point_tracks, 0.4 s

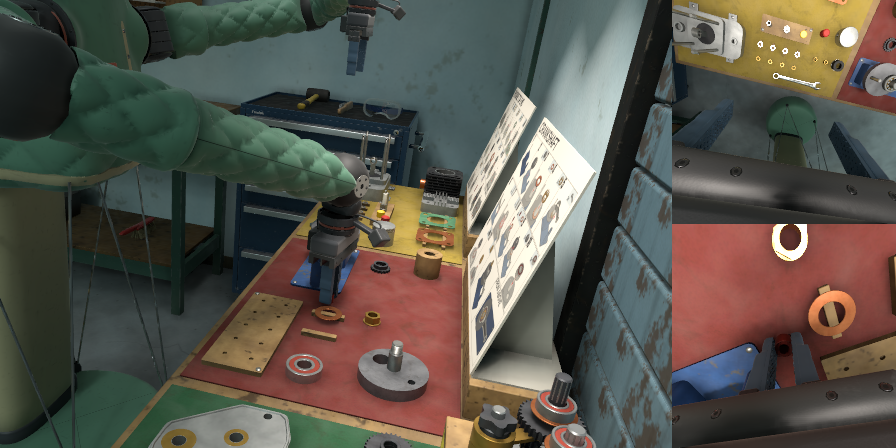R -12 122 994, -11 93 34, -37 28 -89, 18. L 46 -367 1330, -11 93 35, -19 32 -93, 110. Base. Camera 475, 11 -93 -35
0: (335.5, 228.9, 0.953)
1: (332.0, 288.2, 1.011)
2: (323.8, 296.5, 0.977)
10: (360.9, 13.1, 1.289)
11: (350.0, 69.1, 1.270)
12: (358.9, 65.3, 1.391)
base: (0.000, 0.000, 0.000)

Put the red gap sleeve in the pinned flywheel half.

0: (338.9, 201.5, 0.943)
1: (334.7, 263.4, 0.998)
2: (327.4, 270.1, 0.969)
10: (361.2, 13.3, 1.289)
11: (350.2, 69.2, 1.270)
12: (359.1, 65.5, 1.390)
